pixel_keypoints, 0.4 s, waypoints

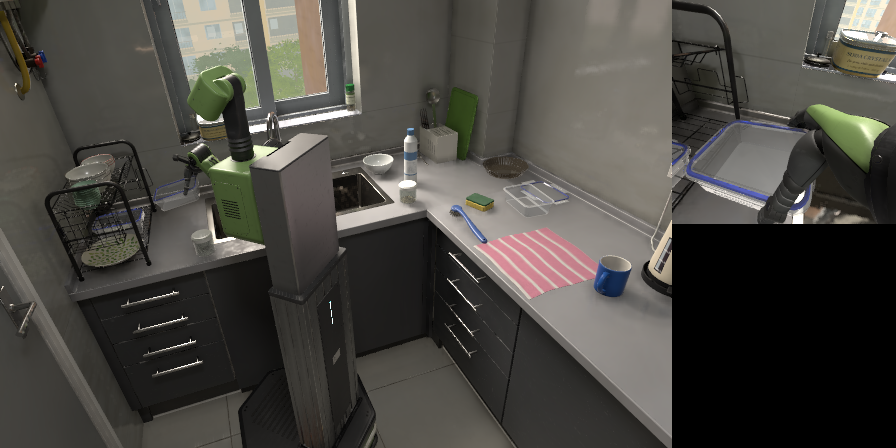R -613 -158 1789, -37 81 45, -21 -55 81, 96, tips 15 -23 117, 21 115 119, 5 111 122, -12 113 118. Base. Camera 1710, -8 -86 -51

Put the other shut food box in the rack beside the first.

R349402533342449533343429531t503539508i497468507m502491502r499501500 B500500500
